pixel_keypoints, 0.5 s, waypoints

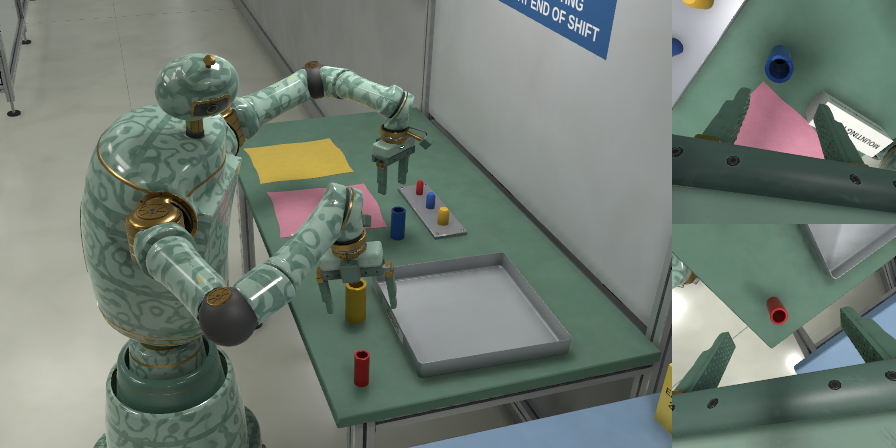R 48 149 1479, 19 86 48, 97 -10 -20, 110. L 139 -99 1947, 0 87 50, -68 36 -64, 67. Base. Camera 1048, 0 -86 -50

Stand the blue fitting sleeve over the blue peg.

R513536500 L557372500 B506498491
